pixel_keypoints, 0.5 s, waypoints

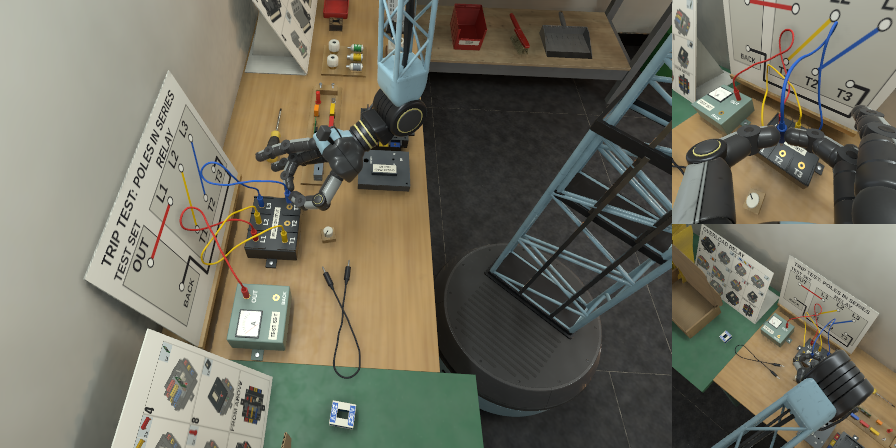R -96 -64 884, -79 58 18, -45 -76 46, 4, tips 0 -17 159, 30 97 176, 0 10 161, -30 100 175. Camera 872, 1 -53 -85

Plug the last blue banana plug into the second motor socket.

R496431570450477546447468543t500518488i500500500m500474482r500500500
